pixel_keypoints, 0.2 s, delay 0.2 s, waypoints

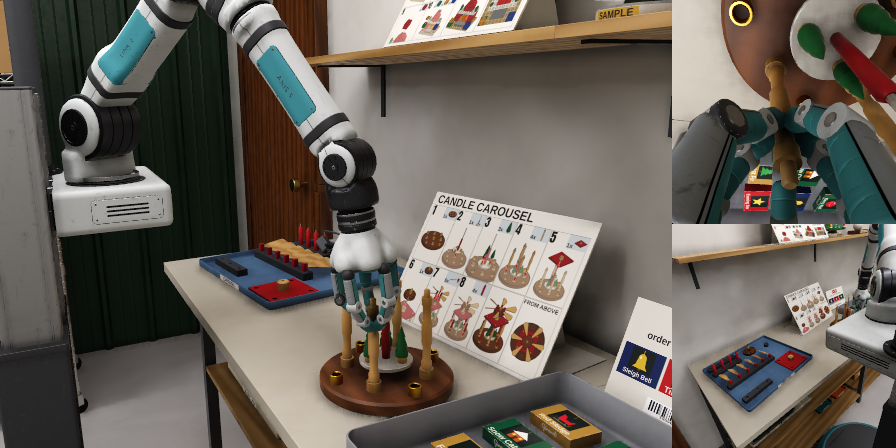R 59 152 977, 17 97 17, 95 -11 -30, 8, tips 0 -13 146, 12 -4 147, 6 9 147, -7 9 146, -11 -4 146. Base. Camera 506, -2 -98 -22

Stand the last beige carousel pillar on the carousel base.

R523535502526645501545643500t500498500i501500500m501501500r500501500l499500500 B500500500
